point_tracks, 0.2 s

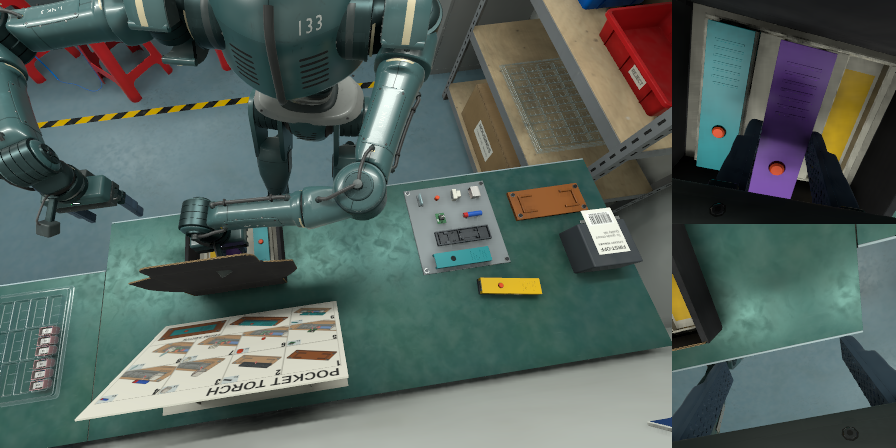R -488 -23 704, 1 36 93, -99 14 -4, 93. L -250 63 782, 1 36 93, -99 15 -5, 37. Base. Camera 819, -1 -35 -94
0: (70.6, 187.6, 0.592)
1: (139.3, 209.2, 0.706)
2: (87.0, 216.3, 0.702)
10: (215.1, 232.7, 0.670)
11: (220.9, 250.6, 0.780)
12: (244.4, 247.1, 0.783)
base: (0.000, 0.000, 0.000)

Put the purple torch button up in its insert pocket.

0: (70.7, 187.6, 0.592)
1: (139.4, 209.2, 0.706)
2: (87.1, 216.3, 0.701)
10: (218.2, 236.6, 0.691)
11: (225.2, 253.3, 0.802)
12: (244.2, 250.6, 0.804)
